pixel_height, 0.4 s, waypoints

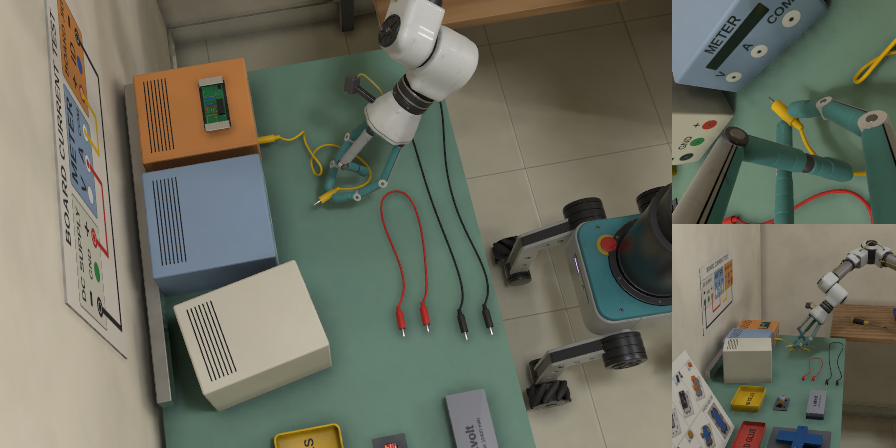R -36 1283 569, -57 72 -38, 60 69 40, 37, tips 0 53 155, 10 5 201, -9 6 201. Camera 1351, -2 93 37, 100 2 0

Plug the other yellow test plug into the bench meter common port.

R312176056500538501484t500500500i487498496m513499496
